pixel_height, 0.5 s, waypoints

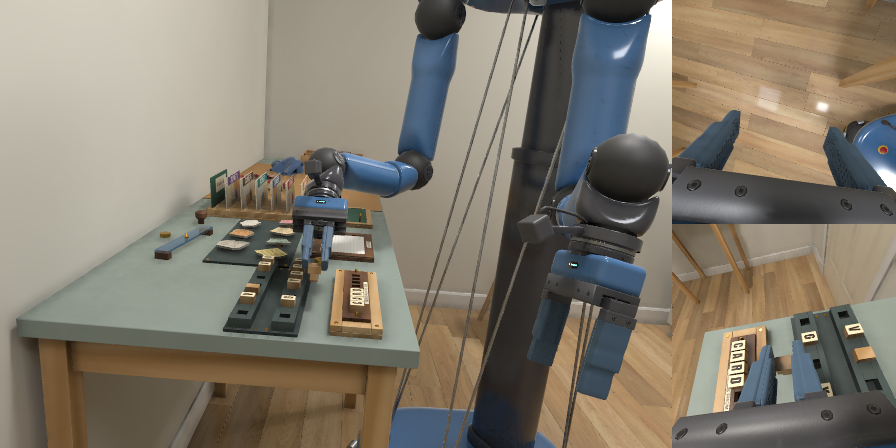R -16 263 774, -3 59 -81, -100 1 4, 21. L 266 263 472, -23 95 -23, -5 23 97, 94. Base. Camera 348, 2 25 97, 100 -7 0

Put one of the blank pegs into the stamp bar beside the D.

R357266073500499500479 L564366086 B500500500
